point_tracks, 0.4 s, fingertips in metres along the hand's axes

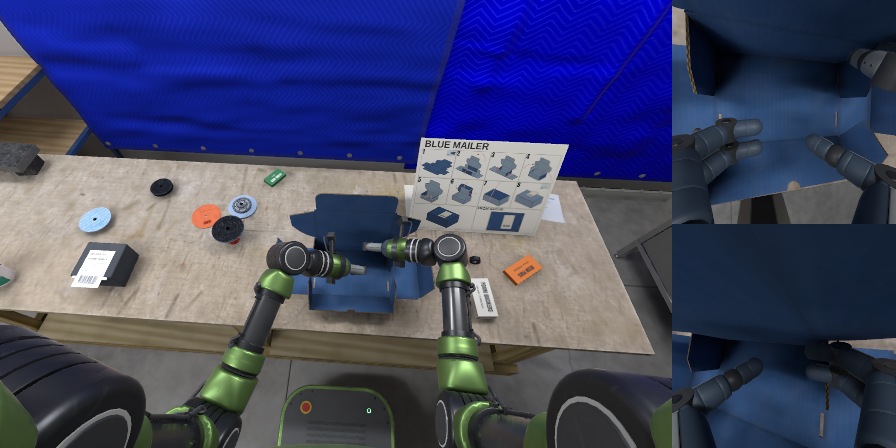R 125 63 912, -35 -2 94, 93 4 35, 40, tips 0 -29 129, 12 28 131, -12 29 131. L 19 133 862, 25 26 93, 97 0 -26, 41, tips 0 29 129, 12 -29 131, -12 -28 130. Base. Head 3 57. Camera 1792, 0 -54 -84
0: (399.8, 248.2, 0.800)
1: (368.2, 244.2, 0.902)
2: (386.4, 244.5, 0.923)
3 thumb: (0.000, -0.029, 0.129)
4 index: (0.012, 0.028, 0.131)
5 middle: (-0.012, 0.029, 0.131)
10: (330.6, 265.1, 0.751)
11: (352.6, 271.4, 0.855)
12: (331.3, 270.6, 0.870)
13 thumb: (0.000, 0.029, 0.129)
14 index: (0.012, -0.029, 0.131)
15 middle: (-0.012, -0.028, 0.130)
base: (0.000, 0.000, 0.000)
head: (0.050, 1.000)

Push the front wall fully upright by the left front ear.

0: (399.7, 249.7, 0.807)
1: (367.2, 245.5, 0.906)
2: (386.5, 246.0, 0.930)
3 thumb: (0.000, -0.030, 0.130)
5 middle: (-0.012, 0.037, 0.135)
10: (321.8, 271.2, 0.735)
11: (349.0, 272.5, 0.836)
12: (328.3, 271.3, 0.857)
14 index: (0.012, -0.028, 0.131)
15 middle: (-0.012, -0.029, 0.130)
